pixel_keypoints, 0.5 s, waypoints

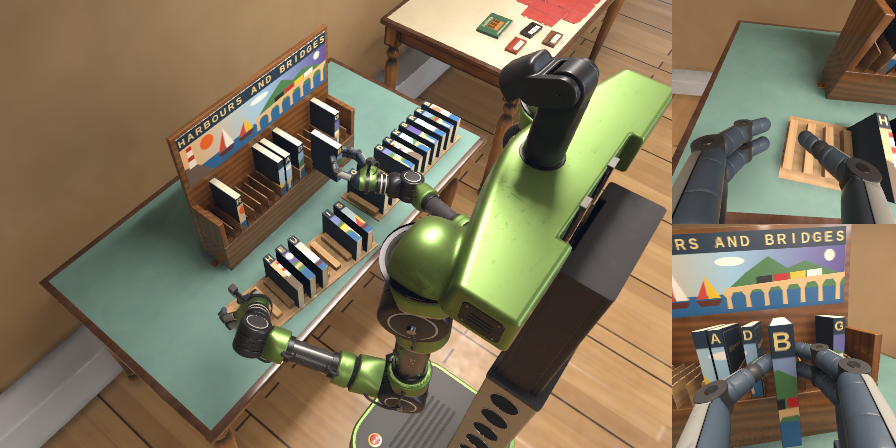R 8 -203 1697, -72 -61 34, 69 -58 43, 18, tips 0 -18 145, 12 17 146, -12 17 146. L -260 214 1450, -55 7 83, 63 -62 46, 30, tips 0 24 145, 12 -23 147, -12 -23 146. Base. Camera 1480, 0 -60 -80

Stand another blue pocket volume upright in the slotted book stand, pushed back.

R507413524476383525481377521t500518493i500484493m500484494 L418627500406611501390635499t500499500i500501500m500501500 B500500500
